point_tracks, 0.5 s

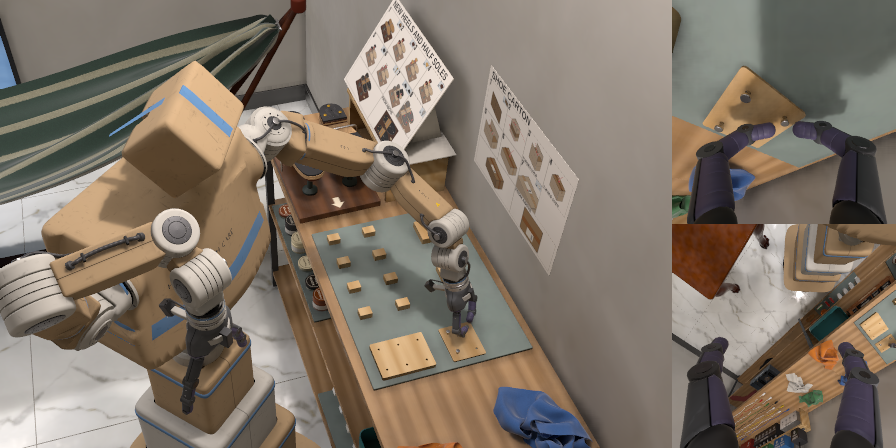R -197 242 1325, -2 70 71, 51 -61 61, 126, tips 0 -74 146, 0 74 147. L 323 253 1991, 27 77 58, 45 -63 63, 17, tips 0 17 130, 0 -17 131. Base. Camera 1619, 1 -70 -72
0: (207.6, 326.3, 1.239)
1: (187.0, 404.4, 1.280)
2: (240.5, 339.8, 1.369)
3: (0.000, -0.074, 0.146)
4: (0.000, 0.074, 0.147)
10: (458.0, 291.1, 1.921)
11: (469.4, 320.8, 2.003)
12: (464.1, 331.7, 1.979)
13: (0.000, 0.017, 0.130)
14: (0.000, -0.017, 0.131)
base: (0.000, 0.000, 0.000)

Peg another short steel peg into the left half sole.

0: (207.6, 326.3, 1.239)
1: (187.0, 404.3, 1.280)
2: (240.6, 339.7, 1.369)
10: (457.7, 292.2, 1.924)
11: (469.1, 321.8, 2.006)
12: (463.8, 332.7, 1.983)
14: (0.000, -0.016, 0.131)
